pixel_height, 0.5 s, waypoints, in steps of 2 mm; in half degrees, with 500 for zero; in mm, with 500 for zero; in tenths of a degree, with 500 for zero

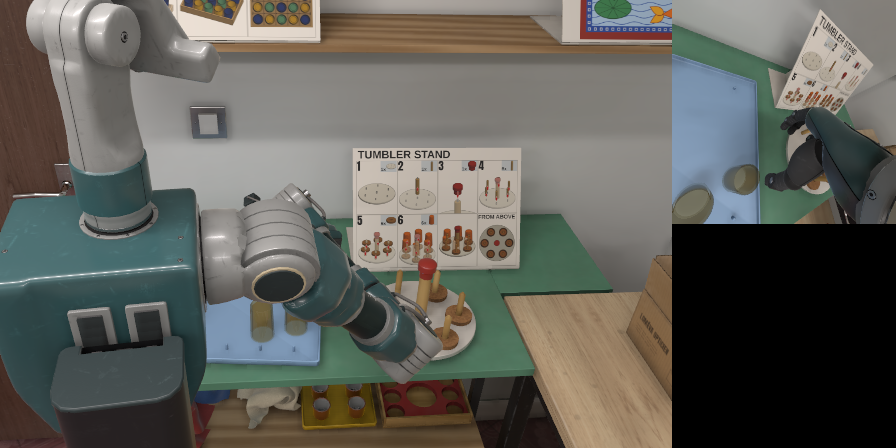R -18 815 1041, 2 100 -3, 51 2 86, 74, tips 15 2 124, 24 91 125, 7 91 125, -10 40 66, -22 40 59. Base. Camera 1867, 2 56 83, 100 -4 0

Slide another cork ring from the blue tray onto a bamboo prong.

R229263495501467501499t500500500i500500500m500500500r500500500l500500499 B500500500
